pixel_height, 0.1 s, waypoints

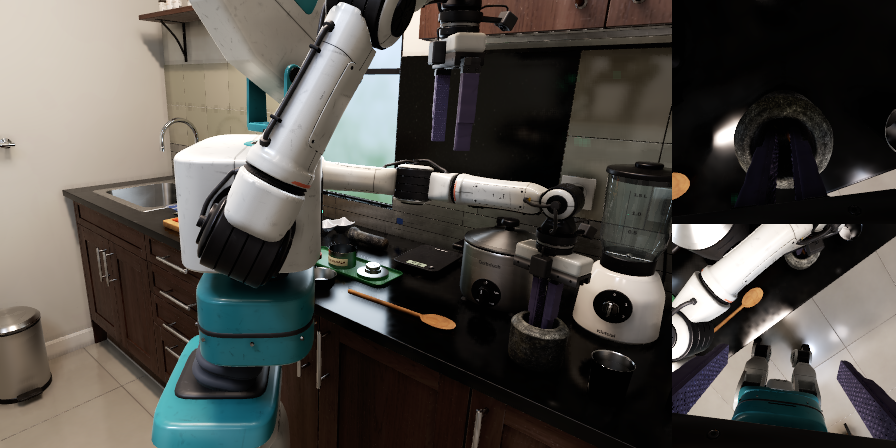R 200 79 797, 0 100 0, 6 0 -100, 128. L 412 444 788, -1 100 0, 54 1 -84, 15. Base. Camera 511, 1 29 96, 100 -2 0

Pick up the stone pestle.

R448138432 L539328067500500500500 B500500500
